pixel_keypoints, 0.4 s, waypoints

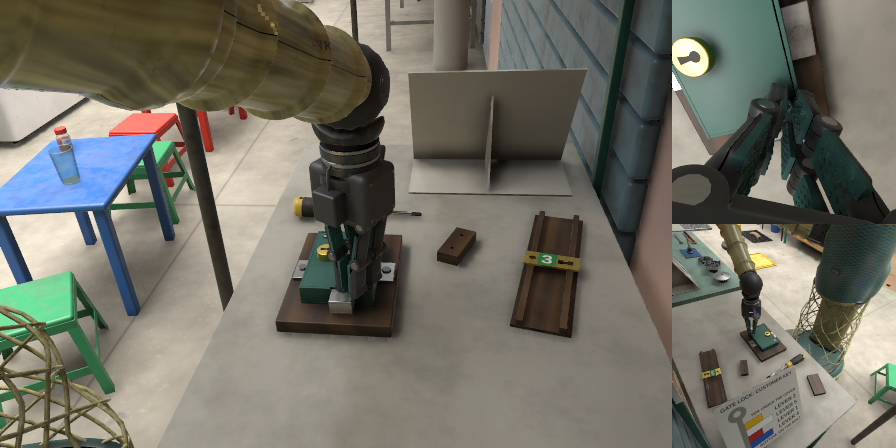R 27 59 699, 7 85 52, 76 29 -58, 8. Camera 1276, -8 -85 -52

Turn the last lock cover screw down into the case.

R512437509516562508520575507
